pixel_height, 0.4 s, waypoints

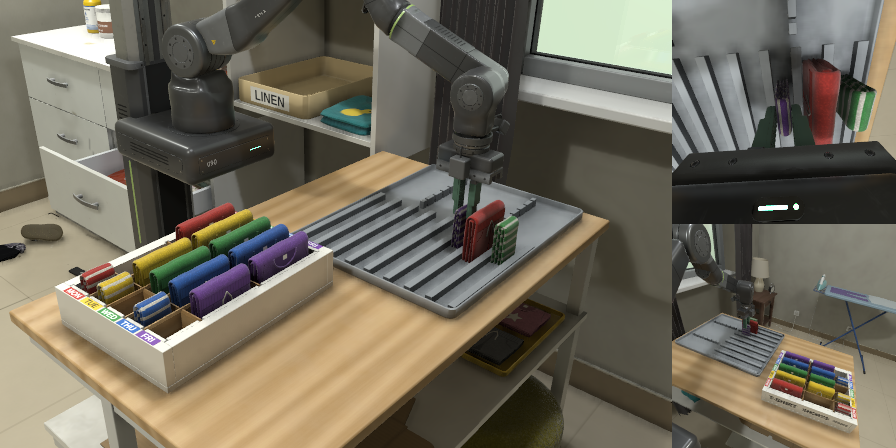R 244 557 1157, 0 100 0, 75 0 -66, 18. Base. Camera 638, 0 45 89, 100 -1 0

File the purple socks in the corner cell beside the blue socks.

R467173154500500500498 B500500500
